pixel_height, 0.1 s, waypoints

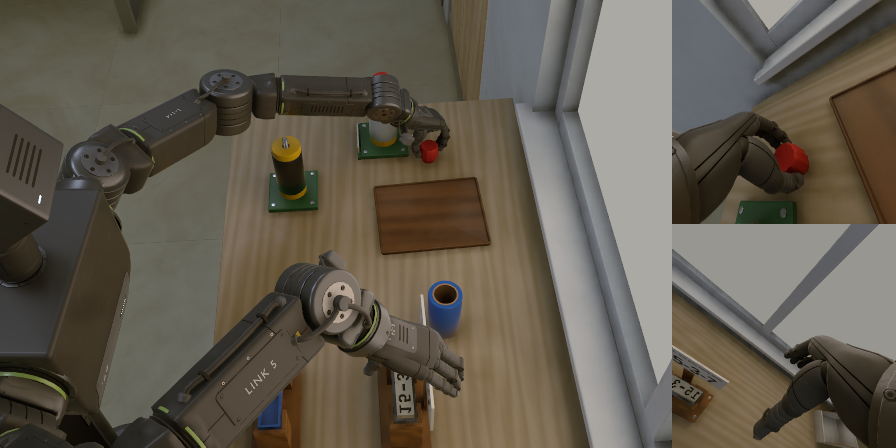R 29 864 455, 0 100 0, 100 0 -6, 81, tips 13 -10 103, 18 89 104, 3 90 105, -11 90 102, -24 88 86. L 107 1210 1142, 0 100 0, -89 0 -45, 35, tips 13 -14 105, 20 -61 105, 5 -61 105, -8 -34 55, -18 -33 50. Base. Camera 1239, -6 78 62, 100 7 0

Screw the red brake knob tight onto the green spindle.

R410369375500500500500 L428147030500501500484t500501500i500501500m500502500r500500500l500500499 B500500500
